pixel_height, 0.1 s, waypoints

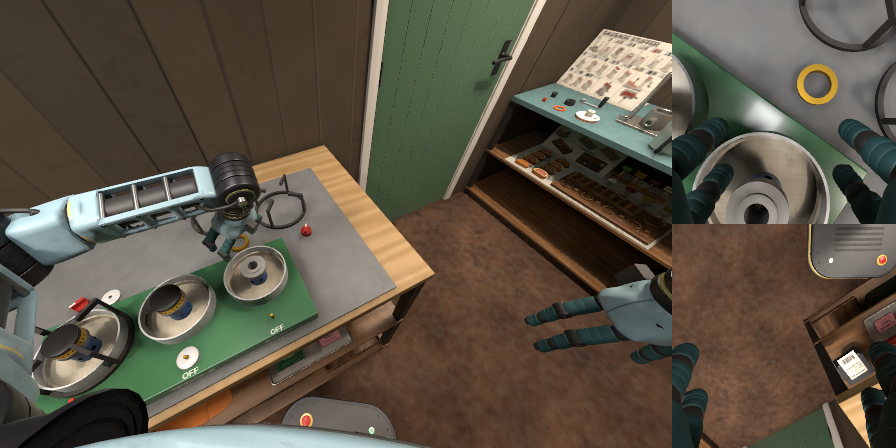R 371 391 104, 0 100 -1, -99 0 11, 112, tips 19 -66 131, 19 66 131, -19 66 131, -19 -66 131. L -238 466 344, -34 92 17, 46 1 89, 74, tips 18 45 131, 19 -45 131, -19 -45 131, -19 45 131. Base. Camera 611, 0 77 64, 100 0 0

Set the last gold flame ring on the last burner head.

R585336219500500500500i500500500m500500500r500500500 L228230096499493496490t500495500i500508500m500508500r500492500 B500500500
